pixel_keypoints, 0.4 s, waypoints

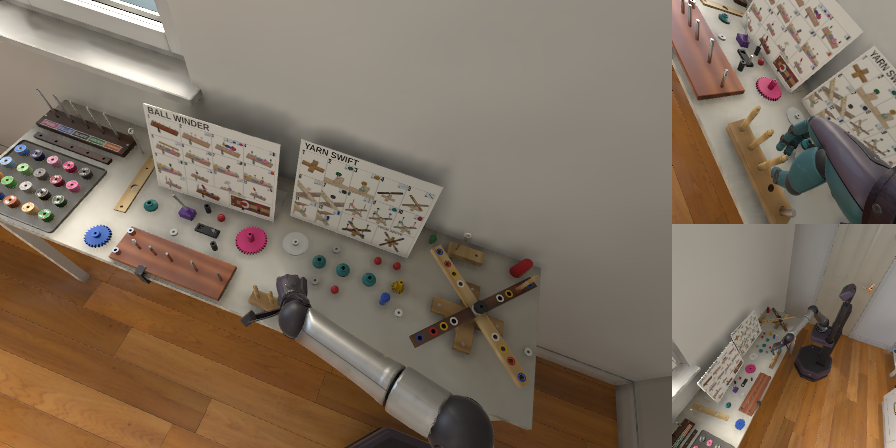R -135 204 967, -10 50 86, -18 -86 48, 24, tips 15 27 124, 23 66 125, 6 66 125, -10 41 66, -21 39 59. Base. Camera 1058, 10 -50 -86

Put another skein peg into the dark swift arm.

R448590512450627509448599512t500500500i500500500m500501500r500500500l500500499 B500500500
